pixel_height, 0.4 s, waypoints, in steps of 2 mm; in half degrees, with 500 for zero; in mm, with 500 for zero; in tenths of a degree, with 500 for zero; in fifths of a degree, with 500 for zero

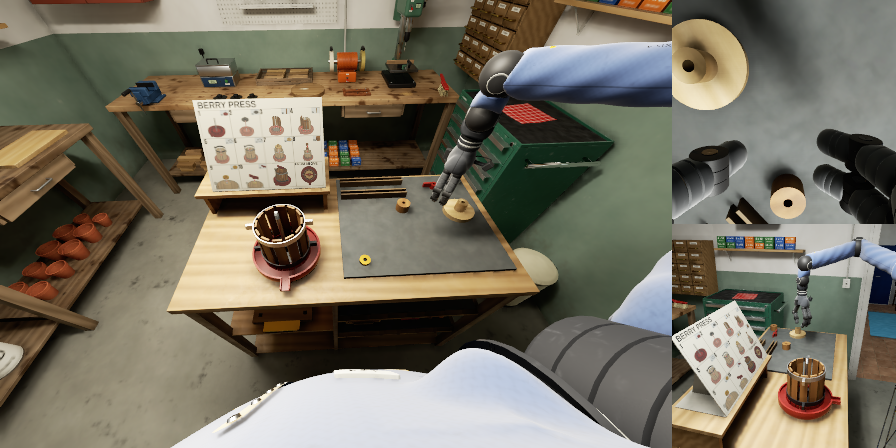R 371 527 578, -1 100 0, -63 -1 -78, 53, tips 0 -41 177, 15 35 178, -15 35 178. Base. Head -10 50. Camera 1543, 0 77 64, 100 0 0

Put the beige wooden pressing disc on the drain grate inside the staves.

R473191492500502498501t500501500i500502500m500503500 B500500500
